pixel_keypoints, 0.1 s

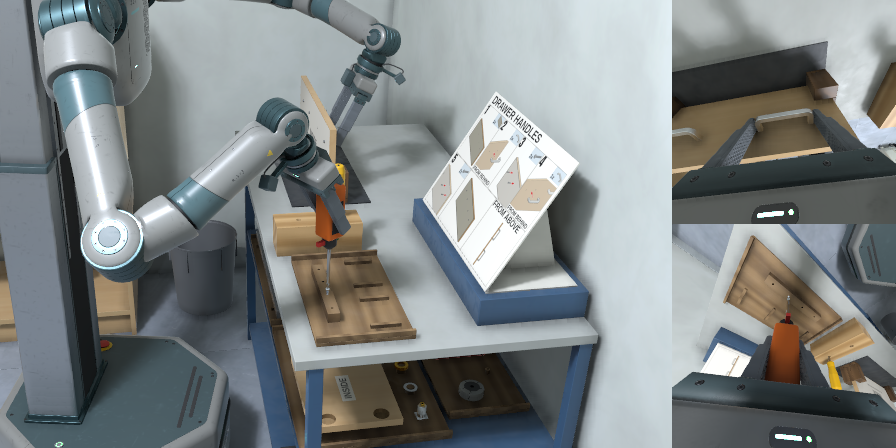R -4 -5 1605, 33 64 69, -67 -35 65, 42. L -4 -233 2141, -46 83 33, 17 44 -88, 105. Base. Camera 902, 3 -89 -45

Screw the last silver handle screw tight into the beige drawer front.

R475437502506507504488493500 L519299501502374503492350498 B500500500
